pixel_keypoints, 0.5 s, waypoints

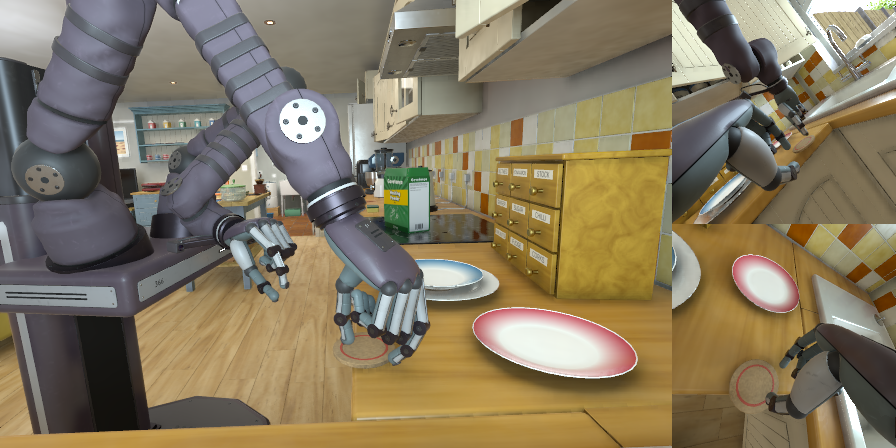R 40 137 396, -11 96 26, 87 22 -43, 25, tips 15 14 140, 15 72 141, 7 35 80, -9 33 70, -22 32 63. L -90 96 524, 55 76 -36, -49 64 60, 9, tips 15 -24 139, 15 -60 141, 7 -35 80, -9 -32 70, -22 -32 63. Camera 231, -4 -98 -17

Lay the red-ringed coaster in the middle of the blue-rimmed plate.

R589500379552646426607666418t500491500i500508500m500499500r500500499l500500500 L413511473444612474453594468t500500500i501500500m500500501r500499500l500501500
